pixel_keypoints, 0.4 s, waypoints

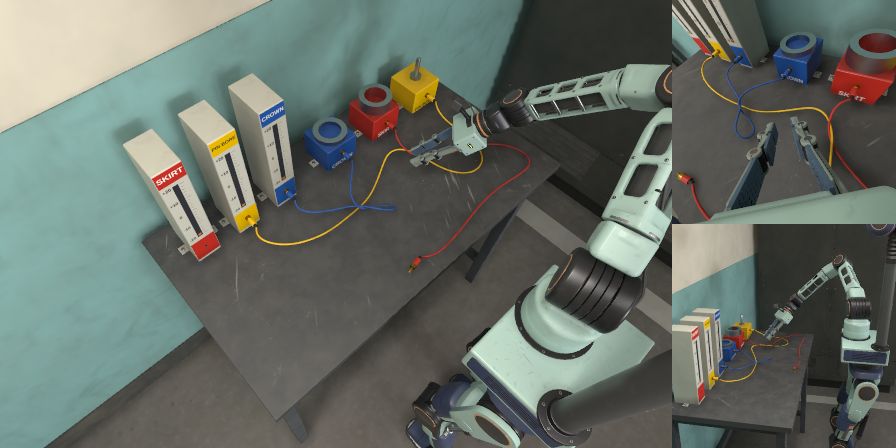R 225 -187 1212, -71 29 65, 12 -85 51, 26. Base. Camera 1054, -1 -53 -85

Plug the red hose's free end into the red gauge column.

R629404488597459468589439468 B500500500
